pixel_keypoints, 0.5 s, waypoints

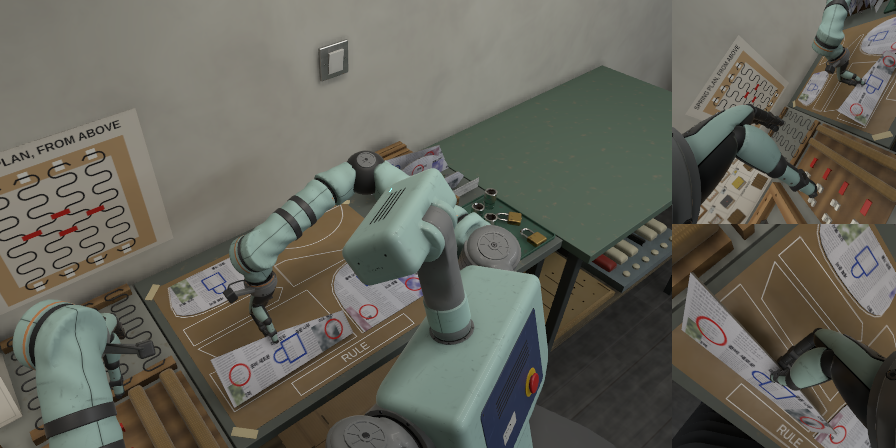R -129 235 1166, 44 90 2, -40 17 90, 0, tips 13 33 105, 17 43 106, 4 44 105. L -308 194 799, 3 76 65, 30 62 -73, 81, tips 13 10 103, 18 -89 104, 3 -90 105. Base. Camera 1800, -3 -76 -65

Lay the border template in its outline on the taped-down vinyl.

R412593508438671510435670510t501511496i500492496m500496498 L257619500283747500282663500 B500500500
